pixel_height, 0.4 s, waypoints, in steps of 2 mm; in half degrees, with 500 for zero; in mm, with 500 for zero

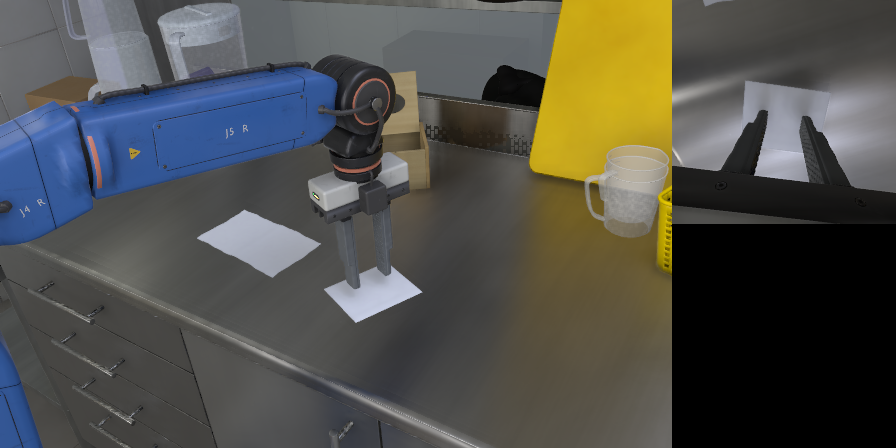R -14 549 756, 0 100 1, 88 0 48, 42. Camera 1432, -6 52 85, 99 11 0

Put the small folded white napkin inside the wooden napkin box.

R371280434500499500500
